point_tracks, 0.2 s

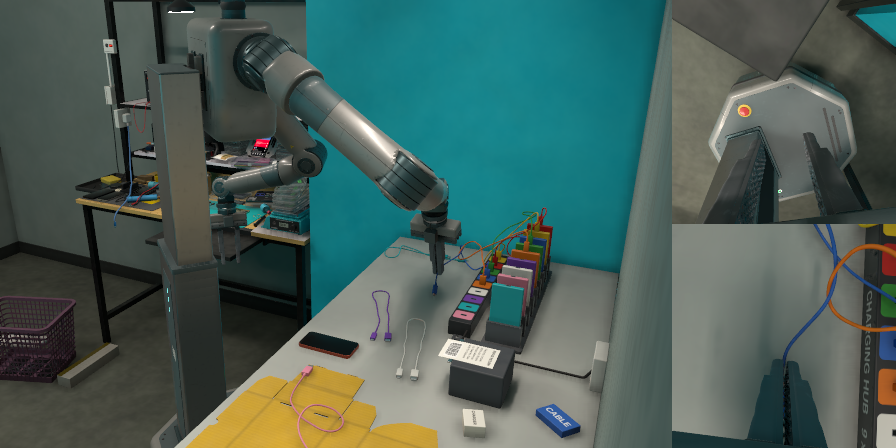R 289 127 1753, 14 81 56, 87 17 -47, 3. L -367 127 2173, 6 99 12, 97 -9 24, 40. Base. Camera 1605, 0 -94 -35
0: (435.1, 233.8, 1.685)
1: (433.5, 267.1, 1.758)
2: (441.2, 268.8, 1.748)
10: (227.2, 225.2, 2.158)
11: (238.7, 258.3, 2.180)
12: (221.3, 260.1, 2.165)
base: (0.000, 0.000, 0.000)

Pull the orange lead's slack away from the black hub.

0: (419.1, 229.2, 1.712)
1: (416.8, 264.1, 1.778)
2: (424.8, 266.1, 1.766)
10: (227.3, 225.2, 2.158)
11: (238.7, 258.3, 2.180)
12: (221.4, 260.1, 2.165)
